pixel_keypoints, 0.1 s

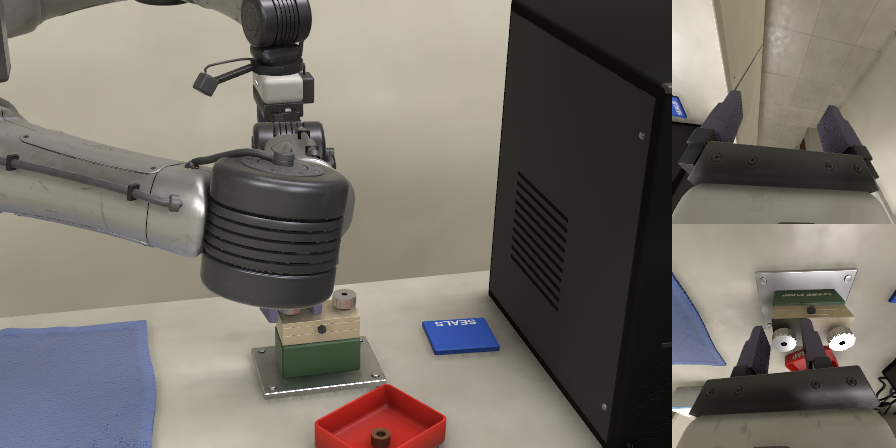R -51 87 1152, -1 91 42, 93 -15 34, 40. L -79 -112 1423, -1 91 41, -23 -41 89, 94. Camera 650, 1 -91 -42

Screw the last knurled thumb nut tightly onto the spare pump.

R452459498428614498479601498 L440250500
